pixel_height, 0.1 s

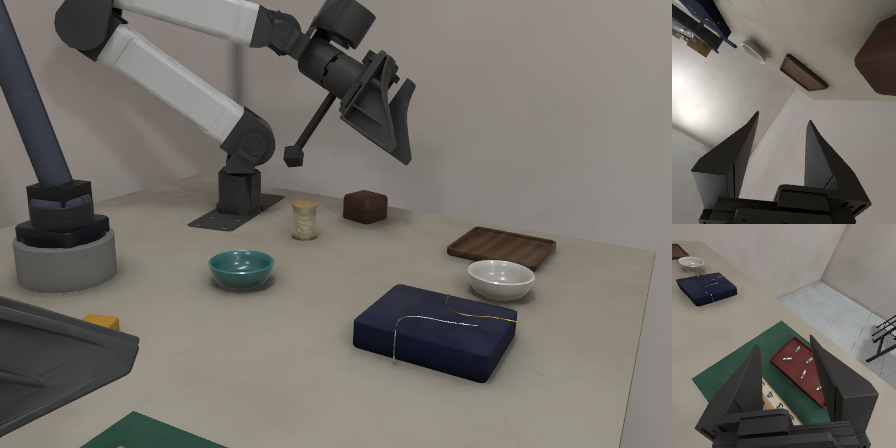R -99 143 259, 93 36 13, 28 -41 -87, 64. L 83 156 824, 72 40 -56, 42 40 82, 62. Camera 267, 1 30 95, 100 -3 0

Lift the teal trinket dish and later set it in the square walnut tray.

R152341119478488503496 L382156107495503525495
